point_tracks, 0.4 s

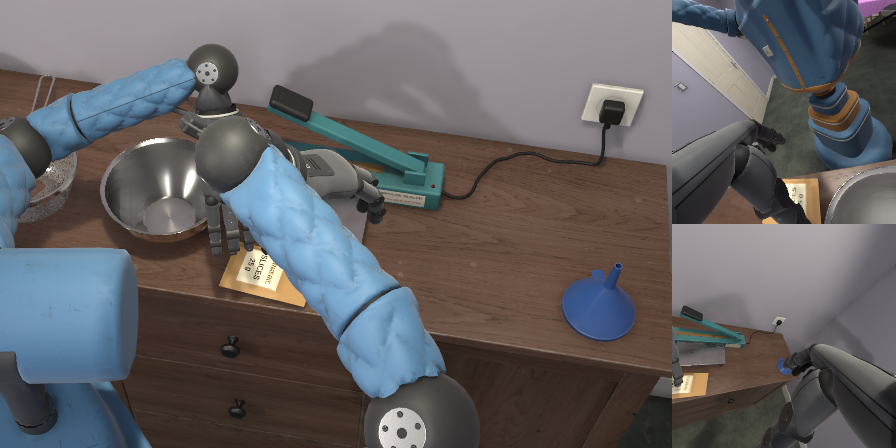R -24 -5 1092, -3 60 80, 81 -45 37, 96, tips 17 -13 122, 29 106 124, 6 107 125, -18 107 121. L -174 -12 1437, -6 61 79, -24 -78 58, 96, tips 17 13 122, 29 -106 123, 6 -107 125, -18 -107 121. Camera 1303, 3 -60 -80
0: (315.3, 147.9, 0.996)
1: (270.5, 241.9, 1.070)
2: (355.4, 195.8, 1.113)
3: (0.017, -0.013, 0.122)
4: (0.029, 0.106, 0.124)
5: (0.006, 0.107, 0.125)
6: (-0.018, 0.107, 0.121)
10: (213.9, 161.5, 1.342)
11: (210.9, 185.2, 1.470)
12: (224.0, 245.9, 1.403)
13: (0.017, 0.013, 0.122)
14: (0.029, -0.106, 0.123)
15: (0.006, -0.107, 0.125)
16: (-0.018, -0.107, 0.121)

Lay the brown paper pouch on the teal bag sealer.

0: (315.2, 147.9, 0.995)
1: (270.4, 241.8, 1.070)
2: (355.3, 195.6, 1.113)
10: (229.0, 182.4, 1.368)
11: (235.8, 203.3, 1.499)
12: (227.0, 264.8, 1.428)
